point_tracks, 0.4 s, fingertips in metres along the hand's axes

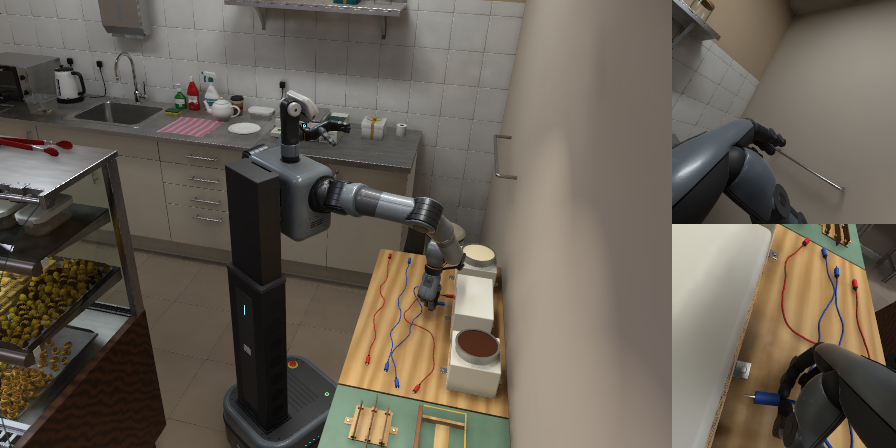R 365 297 1972, 25 64 73, -56 71 -43, 0, tips 17 36 107, 24 53 109, 6 44 67, -13 41 60. L 19 -390 2326, 85 45 -28, -53 72 -44, 96, tips 17 13 122, 29 -106 123, 6 -107 125, -18 -107 121. Base. Camera 1254, 3 -87 -49
0: (429.1, 285.0, 1.885)
1: (434.5, 300.8, 1.977)
2: (431.9, 304.9, 1.968)
3 thumb: (0.017, 0.036, 0.107)
4 index: (0.024, 0.053, 0.109)
5 middle: (0.006, 0.044, 0.067)
6 ring: (-0.013, 0.041, 0.060)
10: (316.5, 123.1, 2.360)
11: (332.4, 142.7, 2.300)
12: (346.3, 125.5, 2.351)
13 thumb: (0.017, 0.013, 0.122)
14 index: (0.029, -0.106, 0.123)
15 middle: (0.006, -0.107, 0.125)
16 ring: (-0.018, -0.107, 0.121)
base: (0.000, 0.000, 0.000)

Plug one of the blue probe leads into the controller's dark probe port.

0: (431.6, 284.9, 1.885)
1: (437.2, 300.7, 1.976)
2: (434.6, 304.9, 1.968)
3 thumb: (0.018, 0.039, 0.106)
4 index: (0.024, 0.051, 0.107)
